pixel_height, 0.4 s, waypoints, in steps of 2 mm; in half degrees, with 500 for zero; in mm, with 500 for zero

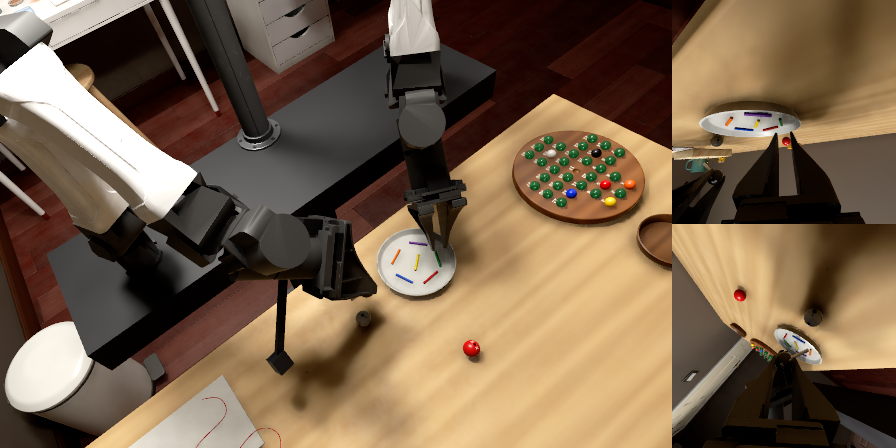R -52 551 297, 75 59 29, -63 52 58, 22. L 60 595 390, 12 67 -73, 99 1 17, 16. Camera 1429, -13 79 59, 99 17 0

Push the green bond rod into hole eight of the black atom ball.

R364287439499500500490 L436244416499500500500
